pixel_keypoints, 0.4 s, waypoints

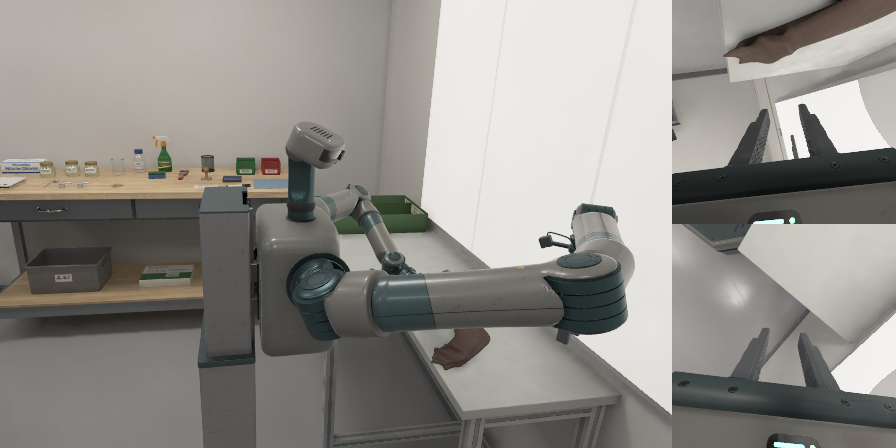R 516 242 1020, -4 95 31, 76 -17 63, 45. L 320 269 1293, 54 54 -65, 83 -22 51, 45. Base. Camera 1536, 4 -95 -31

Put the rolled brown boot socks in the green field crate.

R741588500 L582605508619638517605649511 B500500500
